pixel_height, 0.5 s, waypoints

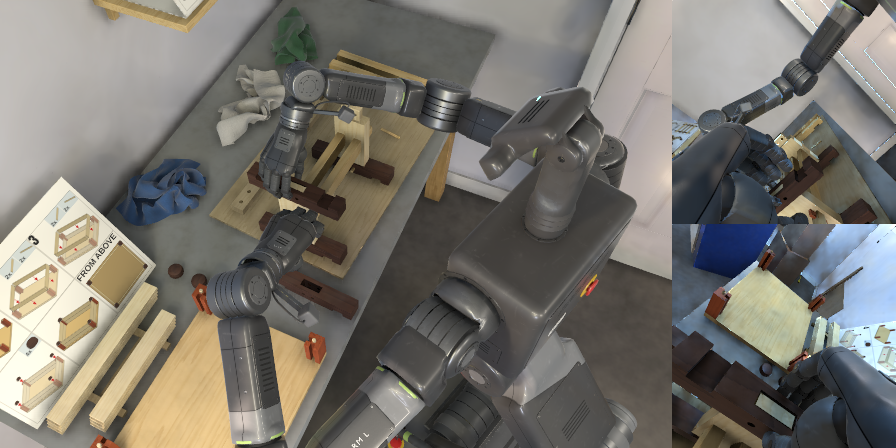R -123 995 763, -2 100 0, -45 -1 -89, 30, tips 15 24 124, 21 69 125, 3 70 125, -12 69 121, -28 66 110. L -81 893 549, 9 89 44, -49 42 -76, 42, tips 15 -18 125, 21 -76 126, 4 -75 126, -12 -76 121, -28 -78 109. Base. Camera 1223, -3 83 55, 100 3 0

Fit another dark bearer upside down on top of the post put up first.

R291184227500501499507t500496500i500504500m500504500r500504500l500504500 L305245330500499499501t500500500i500500500m500499500l500500500 B500500500
